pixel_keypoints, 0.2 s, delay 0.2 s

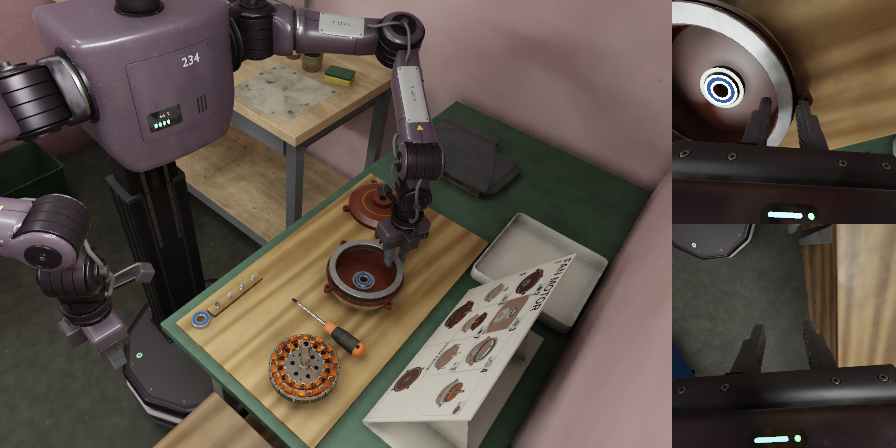R -370 208 802, -8 69 72, 70 55 -45, 39. L 137 80 1123, -9 69 71, 90 -25 35, 26. Base. Camera 924, 8 -69 -72

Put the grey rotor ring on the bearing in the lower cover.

R256625500267669500285705500 L567495499566545499549553499 B500500500
